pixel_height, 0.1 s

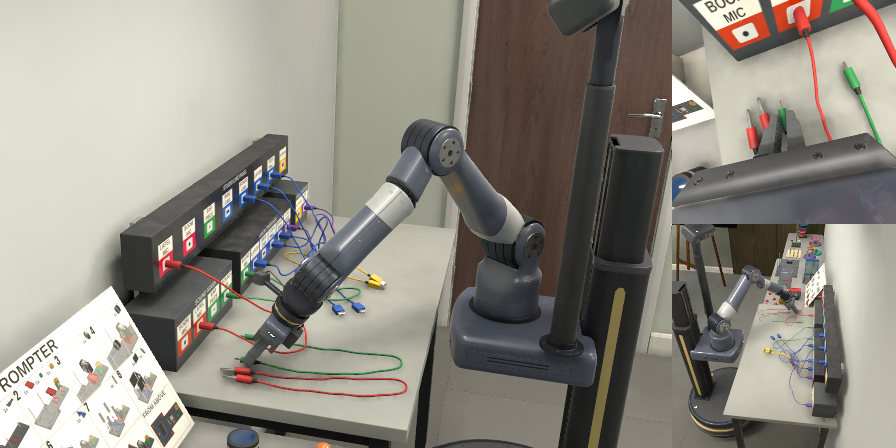R -140 734 1265, -56 82 15, 25 0 97, 10. Base. Camera 758, 1 34 94, 100 -3 0

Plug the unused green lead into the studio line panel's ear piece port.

R255339060500500500490 B500500500
